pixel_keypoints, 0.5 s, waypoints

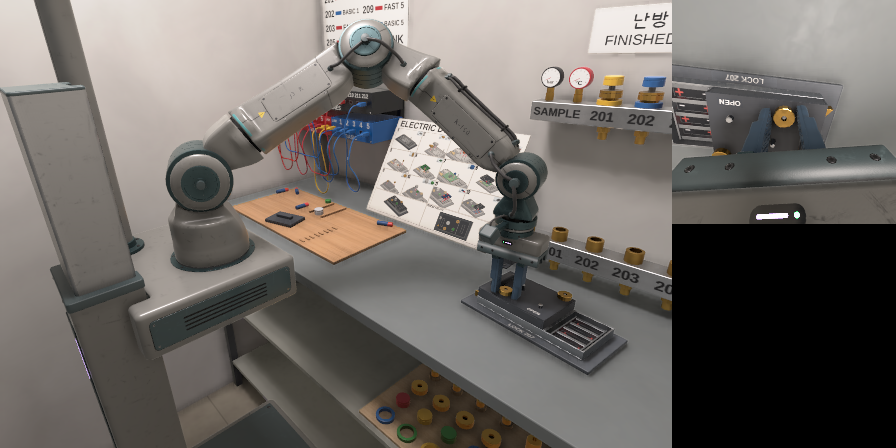R 325 123 802, 5 92 40, -72 -25 65, 29. Base. Camera 511, -5 -92 -40

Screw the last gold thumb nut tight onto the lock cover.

R676501496682589510654586483 B500500500
